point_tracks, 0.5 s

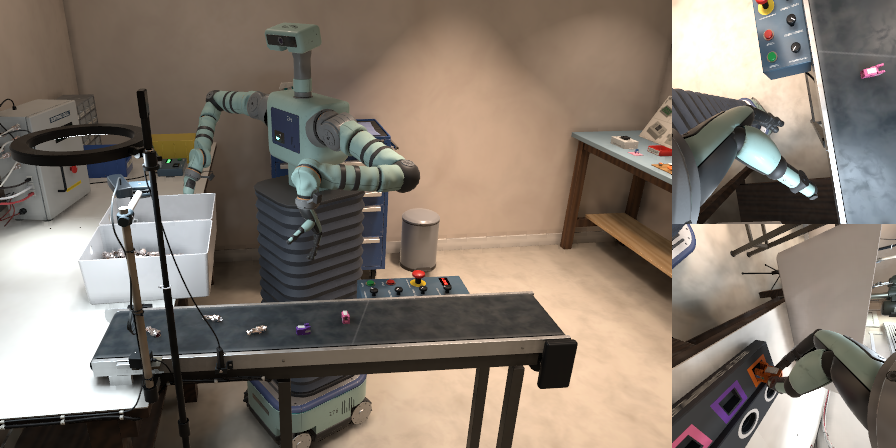R -609 -72 2186, -56 74 38, 15 54 -83, 6, tips 13 25 105, 13 51 106, 5 37 54. L -95 68 1518, -48 86 -17, -57 -45 -69, 81, tips 13 10 103, 18 -89 104, 3 -89 105. Base. Camera 1754, 1 -92 -39
0: (194.0, 181.3, 2.141)
1: (180.2, 203.1, 2.197)
2: (179.6, 206.4, 2.176)
3: (0.013, 0.025, 0.105)
4: (0.013, 0.051, 0.106)
5: (0.005, 0.037, 0.054)
10: (321.5, 210.2, 1.538)
11: (288.6, 240.0, 1.483)
12: (311.1, 255.5, 1.553)
13: (0.013, 0.010, 0.103)
14: (0.018, -0.089, 0.104)
15: (0.003, -0.089, 0.105)
base: (0.000, 0.000, 0.000)

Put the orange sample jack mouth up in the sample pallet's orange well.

0: (197.5, 183.4, 2.156)
1: (180.7, 205.2, 2.198)
2: (180.1, 207.3, 2.181)
3: (0.014, 0.034, 0.103)
4: (0.014, 0.041, 0.103)
5: (0.005, 0.038, 0.053)
10: (321.4, 210.3, 1.538)
11: (288.6, 240.1, 1.483)
12: (311.1, 255.6, 1.553)
base: (0.000, 0.000, -0.001)
